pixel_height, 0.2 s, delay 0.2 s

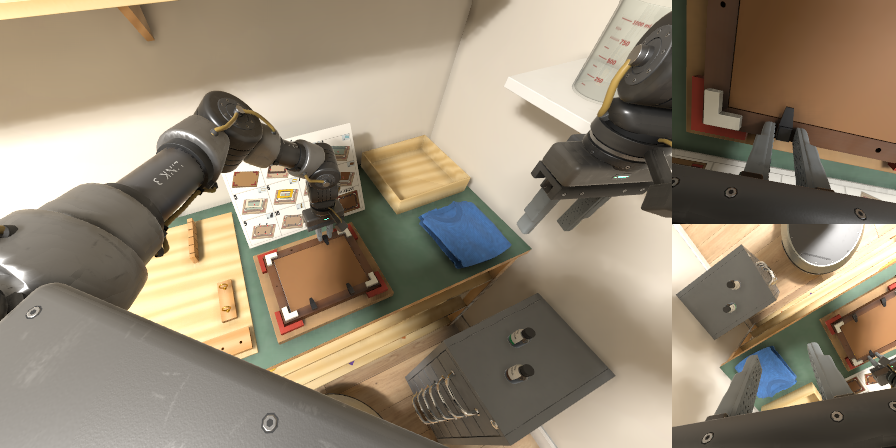R 296 307 243, 0 100 0, -100 0 -8, 50. L -36 707 508, 0 100 0, -91 0 -40, 21. Base. Head 20 52. Camera 768, 0 79 62, 100 0 0

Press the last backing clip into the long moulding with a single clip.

R547221461 L312237094500474500507 B500500500 E500500
